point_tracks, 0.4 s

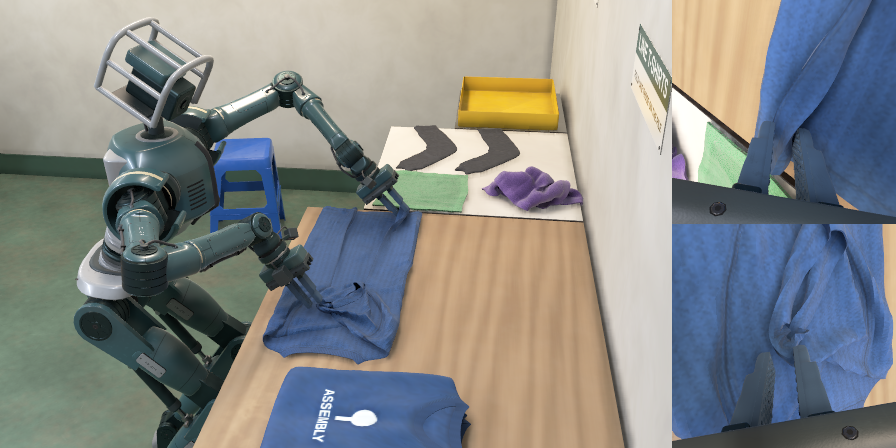R -53 168 1859, 59 75 28, 78 -46 -42, 18. L 176 -39 2264, 67 71 22, -72 55 43, 18. Base. Camera 1836, -2 -89 -46
0: (278.3, 258.5, 1.825)
1: (304.7, 302.0, 1.867)
2: (317.8, 294.8, 1.851)
10: (370.6, 176.8, 2.237)
11: (394.5, 212.5, 2.272)
12: (405.0, 204.8, 2.256)
base: (0.000, 0.000, 0.000)

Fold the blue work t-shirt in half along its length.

0: (276.0, 254.9, 1.823)
1: (297.2, 300.2, 1.869)
2: (311.2, 294.5, 1.854)
10: (363.9, 173.8, 2.238)
11: (384.9, 211.0, 2.275)
12: (395.9, 204.1, 2.260)
